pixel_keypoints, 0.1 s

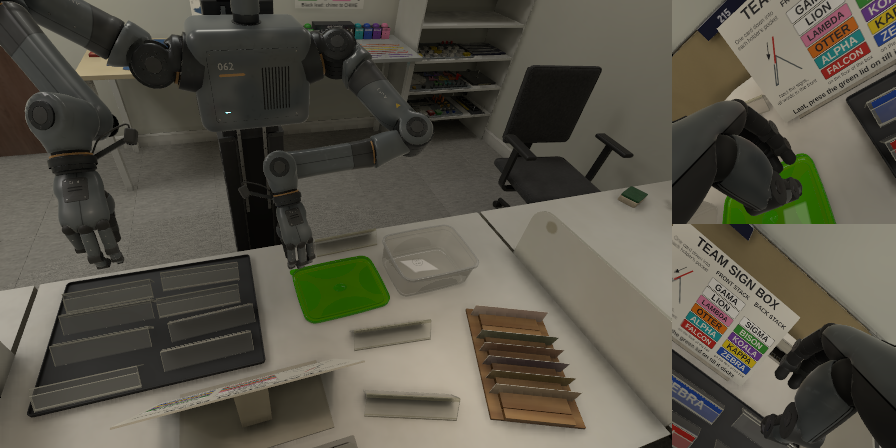R -392 40 635, -6 73 68, 34 65 -68, 40, tips 17 18 124, 26 74 124, 6 75 125, -13 40 66. L -108 83 874, -7 73 68, -45 -63 63, 15, tips 17 -31 124, 25 -63 125, 6 -63 125, -14 -63 121. Base. Camera 814, 7 -73 -68

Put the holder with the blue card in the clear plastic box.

R251452500279516497277548503t500499500i500500500m500499500r500500500 L454496500452541503458559497t500500500i500500500m500500500r500500500 B500500453
